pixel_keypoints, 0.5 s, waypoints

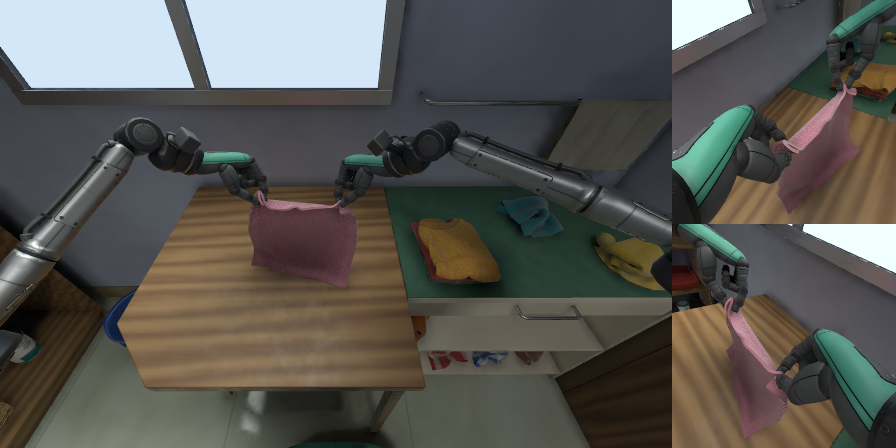R 14 -46 561, -38 76 53, -54 -65 54, 0, tips 14 45 122, 16 58 126, 6 45 63, -10 43 56, -22 42 51. L -164 -51 564, 37 76 54, -53 65 -55, 0, tips 13 -44 121, 17 -59 124, 7 -45 63, -10 -43 56, -22 -41 51. Base. Head 0 41. Camera 1375, 0 -71 -70

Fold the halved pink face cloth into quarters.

R545346473510427474507418477t506526486i507465480m500500500r500500500l501499501 L373344467415425471420415474t506476487i505530484m500500500r500500500l501500500 B500500500 E497500
